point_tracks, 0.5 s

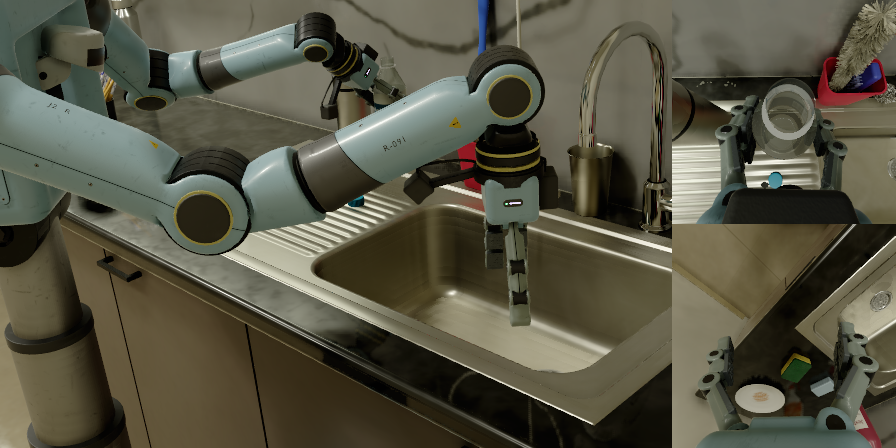R 188 75 998, 11 91 41, 5 -42 91, 104. L 111 -226 1752, 63 40 66, 62 26 -74, 56. Camera 698, -11 -91 -41
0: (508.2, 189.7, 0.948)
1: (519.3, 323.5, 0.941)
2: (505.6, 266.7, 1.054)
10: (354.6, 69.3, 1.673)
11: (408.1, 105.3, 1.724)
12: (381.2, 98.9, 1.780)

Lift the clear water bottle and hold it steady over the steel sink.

0: (508.0, 169.5, 0.939)
1: (519.2, 304.4, 0.932)
2: (505.4, 249.2, 1.045)
10: (353.3, 56.8, 1.664)
11: (406.9, 93.4, 1.715)
12: (380.3, 87.4, 1.771)
